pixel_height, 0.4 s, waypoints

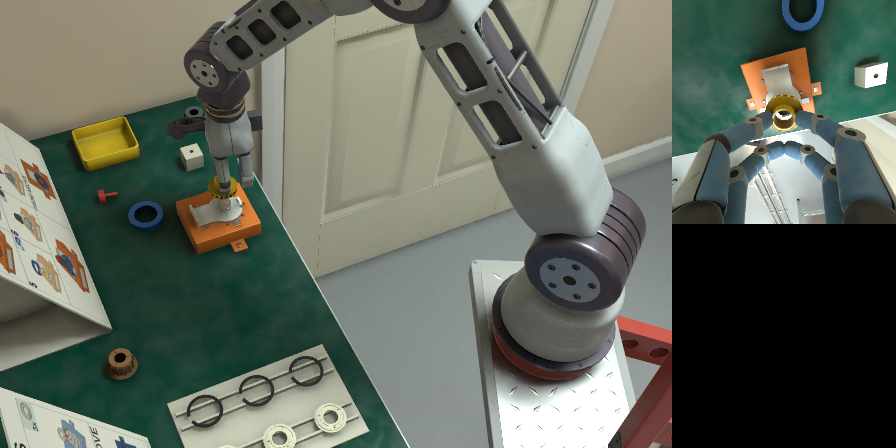R -103 1058 964, 5 100 1, -24 0 97, 21, tips 18 -18 147, 18 19 146, -18 6 142, -18 -6 142. Camera 1165, 5 77 64, 100 -6 0

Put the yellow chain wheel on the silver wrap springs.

R234181098500500500485t500511496i500486495m500499499r500501499
